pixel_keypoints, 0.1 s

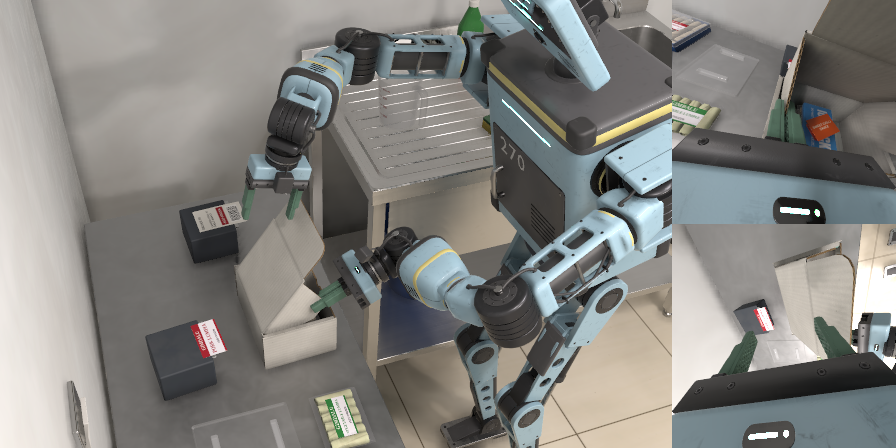R -132 -23 1565, -25 78 57, 91 -1 41, 80. L -40 161 1608, -85 53 -1, -40 -64 65, 2. Base. Camera 1329, 0 -75 -67

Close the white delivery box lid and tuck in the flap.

R448407503410483503459483503 L530571500477614499480623502 B500500500
